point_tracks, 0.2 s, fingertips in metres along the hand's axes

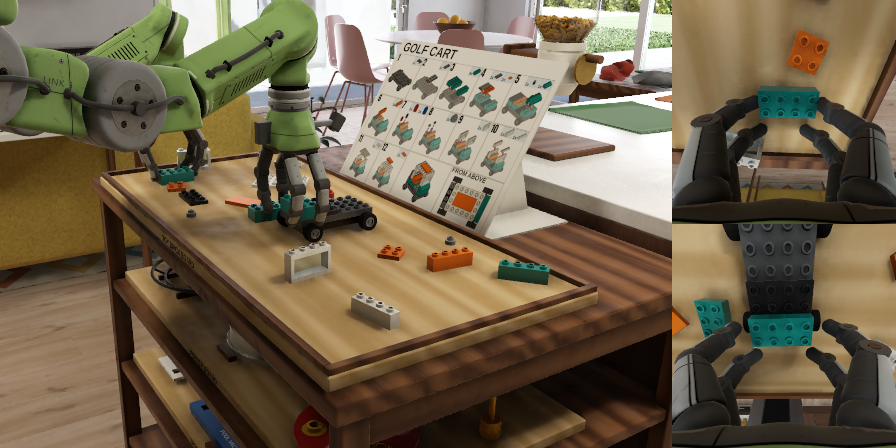R -68 -23 1086, -1 94 33, 54 29 -79, 90, tips 18 -55 147, 18 51 147, -18 35 147, -18 -35 146. L -306 -104 1377, -1 94 34, -84 18 -52, 60, tips 18 42 147, 18 -34 147, -18 -28 147, -18 28 147. Base. Camera 404, 1 -94 -34
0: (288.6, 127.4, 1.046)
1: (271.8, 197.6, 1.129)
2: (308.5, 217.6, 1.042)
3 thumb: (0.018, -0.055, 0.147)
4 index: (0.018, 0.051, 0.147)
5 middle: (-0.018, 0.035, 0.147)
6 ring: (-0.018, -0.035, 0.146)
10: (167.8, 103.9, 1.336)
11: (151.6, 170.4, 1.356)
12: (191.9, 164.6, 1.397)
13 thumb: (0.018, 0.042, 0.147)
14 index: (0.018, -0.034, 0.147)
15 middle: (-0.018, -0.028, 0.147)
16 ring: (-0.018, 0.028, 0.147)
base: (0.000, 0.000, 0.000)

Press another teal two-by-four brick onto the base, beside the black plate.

0: (289.1, 113.7, 1.035)
1: (271.4, 184.0, 1.127)
2: (310.1, 206.8, 1.024)
3 thumb: (0.018, -0.064, 0.146)
4 index: (0.018, 0.059, 0.147)
5 middle: (-0.018, 0.056, 0.147)
6 ring: (-0.018, -0.056, 0.146)
10: (168.0, 103.3, 1.336)
11: (156.3, 169.2, 1.360)
12: (187.9, 164.7, 1.392)
13 thumb: (0.018, 0.011, 0.139)
14 index: (0.018, 0.006, 0.130)
15 middle: (-0.018, 0.006, 0.131)
16 ring: (-0.018, -0.006, 0.131)
